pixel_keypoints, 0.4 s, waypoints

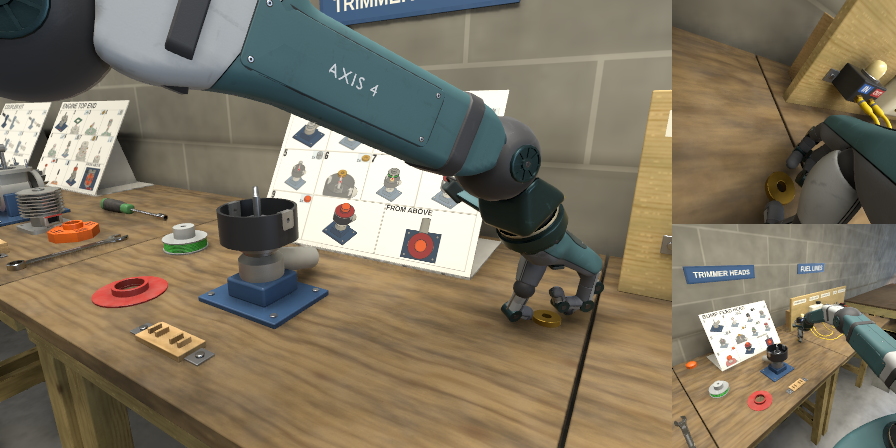R 251 113 513, -1 90 43, 98 -7 17, 25, tips 16 18 107, 16 74 108, 6 44 75. Base. Camera 263, -2 -96 -29

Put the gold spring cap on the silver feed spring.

R731513504693648505721643502t501504500i500492500m500500500
